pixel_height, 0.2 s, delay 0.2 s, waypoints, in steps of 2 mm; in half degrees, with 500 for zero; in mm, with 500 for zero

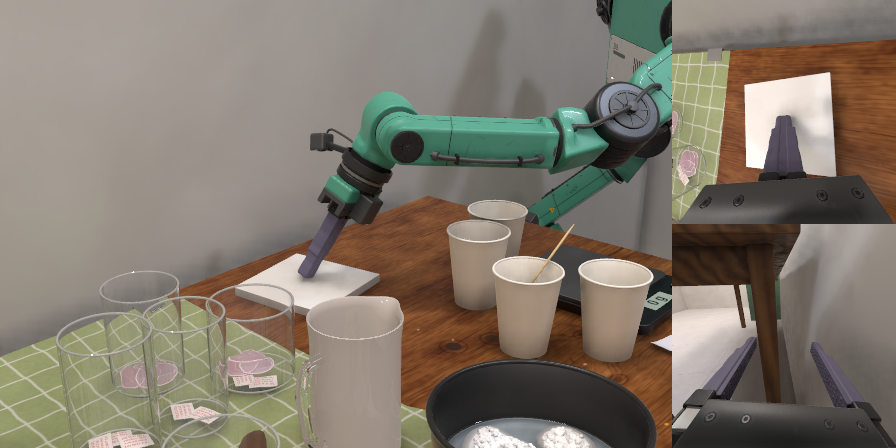R 270 690 1543, -75 7 -66, -65 11 75, 80. L -44 466 1096, -48 88 1, 50 27 82, 0. Camera 1244, -1 35 94, 100 2 0

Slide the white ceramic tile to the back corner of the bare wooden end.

R481281276500500500500 L326269381500500498500
